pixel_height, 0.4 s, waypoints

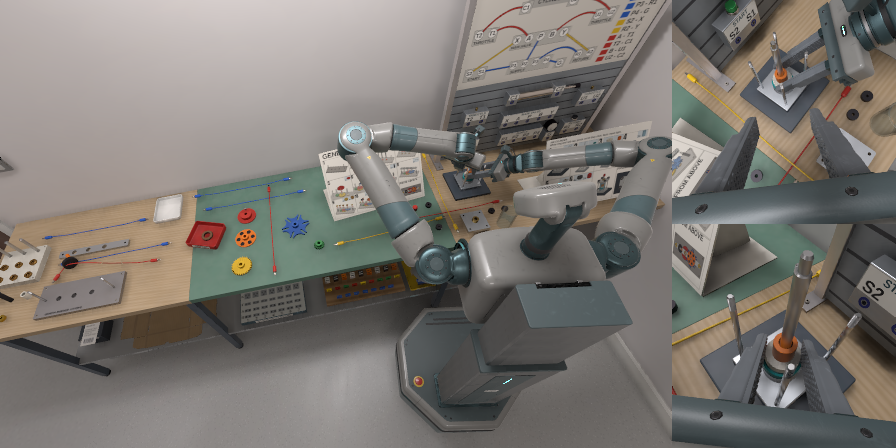R 490 1111 1019, -63 64 44, 57 0 82, 40. L 414 963 912, 31 84 44, 82 0 -57, 61. Base. Camera 1192, -7 82 57, 100 8 0

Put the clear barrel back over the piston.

R469172080500500500517 L464167228 B500500500
